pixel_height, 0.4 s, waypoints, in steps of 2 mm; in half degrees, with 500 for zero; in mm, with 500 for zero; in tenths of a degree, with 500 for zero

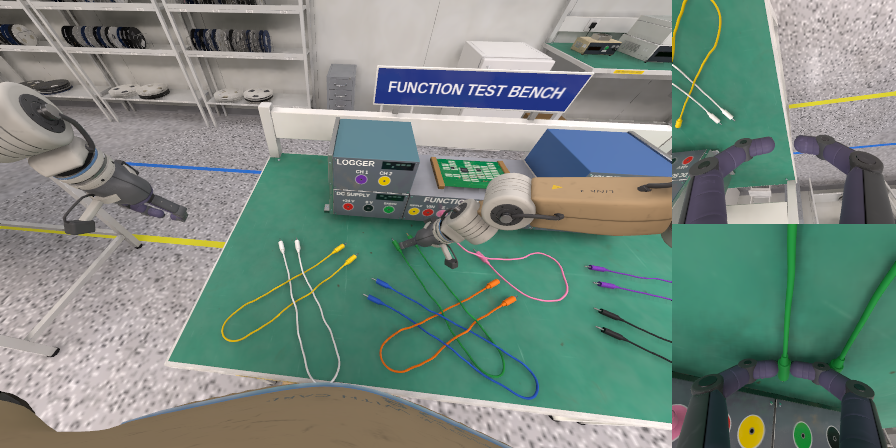R 220 535 382, -17 89 43, -93 1 -37, 11, tips 0 -14 129, 0 14 130. L -334 342 305, 6 96 28, -98 0 20, 19, tips 0 18 130, 0 -17 130. Base. Camera 1385, 0 77 64, 100 0 0

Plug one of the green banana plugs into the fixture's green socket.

R411241425500500500489t500516489i500474481 L170216521500500500499t500500500i500500500 B500500500
